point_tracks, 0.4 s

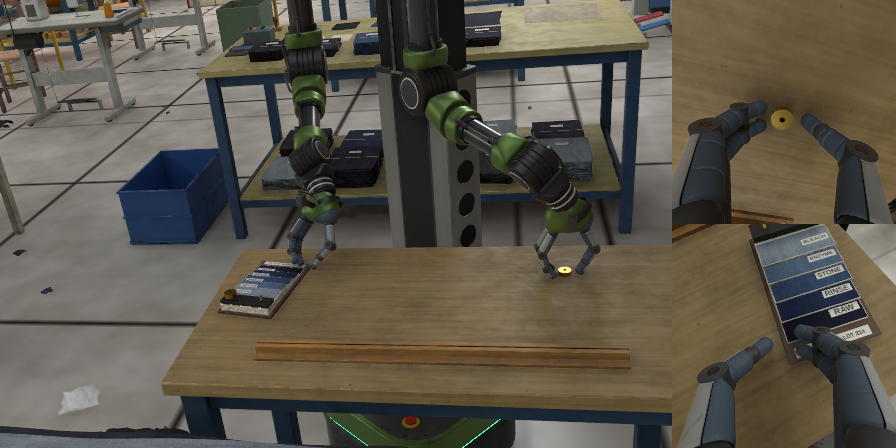R -64 77 1651, -28 95 -13, -82 -17 55, 24, tips 0 -21 145, 12 20 147, -12 20 147. L 458 87 1518, 9 89 44, 100 -6 -8, 37, tips 0 28 145, 12 -27 146, -12 -27 147. Base. Camera 1670, -12 -89 -44
0: (321.4, 206.1, 1.666)
1: (313.7, 260.6, 1.639)
2: (297.5, 256.6, 1.663)
3: (0.000, -0.021, 0.145)
4: (0.012, 0.020, 0.147)
5: (-0.012, 0.020, 0.147)
10: (567.8, 212.8, 1.464)
11: (579.4, 266.1, 1.515)
12: (550.3, 267.7, 1.520)
13: (0.000, 0.028, 0.145)
14: (0.012, -0.027, 0.146)
15: (-0.012, -0.027, 0.147)
base: (0.000, 0.000, 0.000)

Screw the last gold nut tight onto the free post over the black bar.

0: (321.5, 207.8, 1.669)
1: (314.6, 262.4, 1.642)
2: (297.8, 258.4, 1.667)
5: (-0.012, 0.022, 0.148)
10: (567.6, 213.2, 1.464)
11: (573.7, 266.8, 1.516)
12: (555.8, 267.8, 1.519)
13: (0.000, 0.016, 0.145)
14: (0.012, -0.016, 0.146)
15: (-0.012, -0.014, 0.147)
